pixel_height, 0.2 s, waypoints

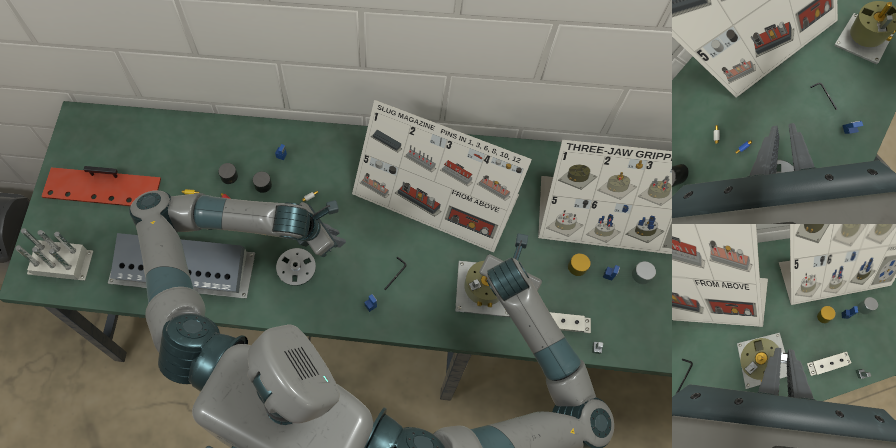R 339 1676 626, 23 90 38, 86 0 -51, 11. L -87 1727 751, 36 91 22, 53 0 -85, 19. Base. Camera 1846, -5 91 42, 100 5 0

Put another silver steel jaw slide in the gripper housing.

R501278132500513501489 L336237120 B500500500
